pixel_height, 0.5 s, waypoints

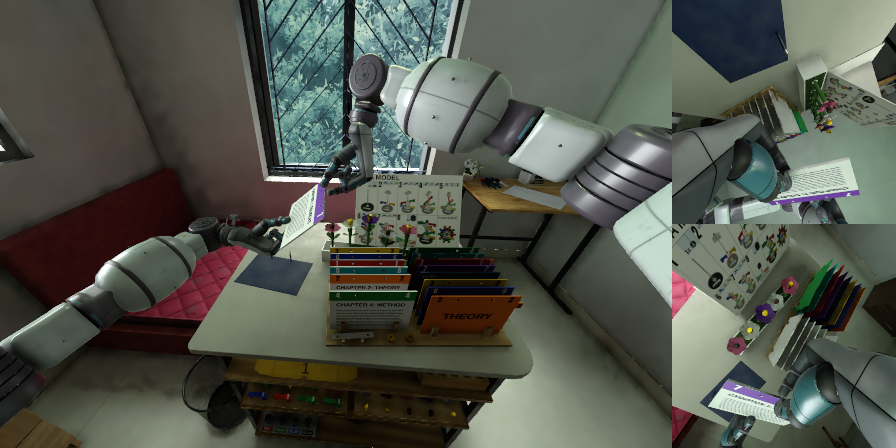R -17 229 553, -77 63 -5, 63 75 -18, 0, tips 22 45 153, 25 72 155, 9 55 79. L -139 344 550, 79 -61 0, -59 -77 23, 0, tips 20 -49 152, 25 -66 155, 9 -56 78. Base. Head 0 32. Camera 575, 0 53 85, 100 0 0

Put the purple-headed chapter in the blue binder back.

R336185349527465475501t500500500i500501500m500500509 L274234208478461527500t508480493i504520491m500500500 B500500500 E500501
